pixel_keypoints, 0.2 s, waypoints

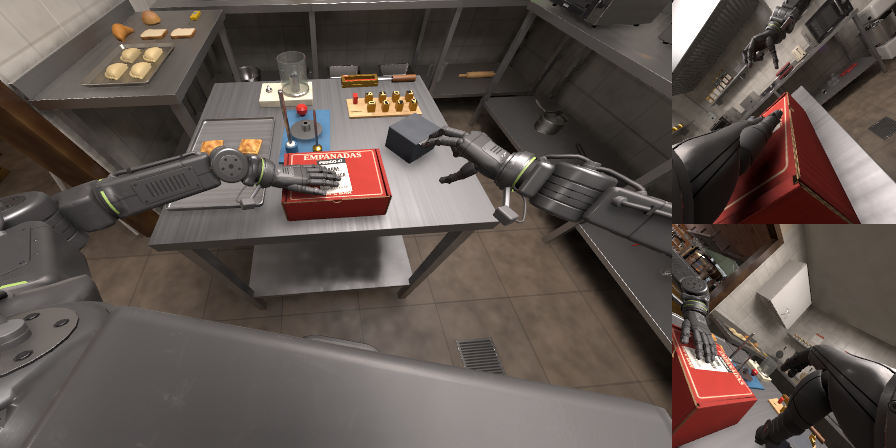R 204 -127 452, -43 -3 90, -48 -84 -26, 70, tips 12 -2 105, 20 80 106, 5 80 105, -9 34 55, -18 33 50. L -69 -67 576, 31 44 84, -92 35 15, 24, tips 47 -87 63, 22 -119 83, 4 -129 86, -15 -121 83, -34 -103 72. Base. Head 9 58. Camera 492, 0 -53 -85

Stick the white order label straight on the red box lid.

R664380502607437503590372499t500500500i500500500m500500500r500500499l500500500 L446399448463454456476446460t500500500i499504503m501508508r501505505l500500500 B500500500
